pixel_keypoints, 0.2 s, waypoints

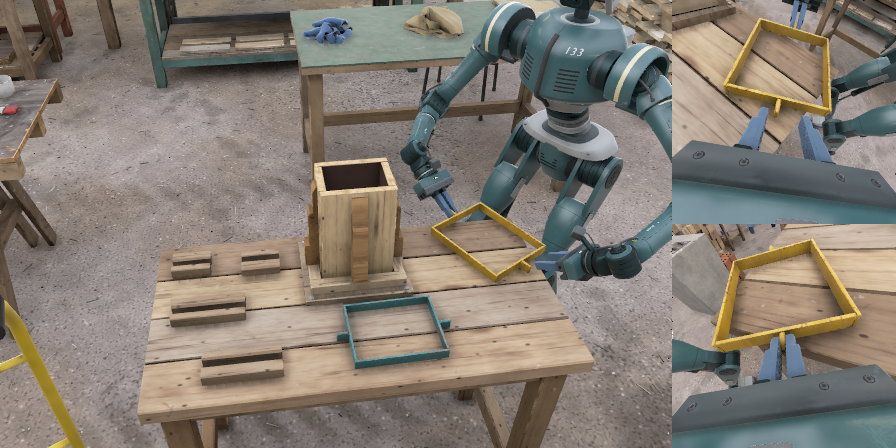R 334 -34 1701, 50 84 -18, -80 38 -47, 8. L 532 93 1482, -50 4 86, 79 -39 48, 43. Base. Camera 1063, -1 -78 -62

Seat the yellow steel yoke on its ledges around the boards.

R592430500616479498611482501 L746558509713550508698564508 B500500500
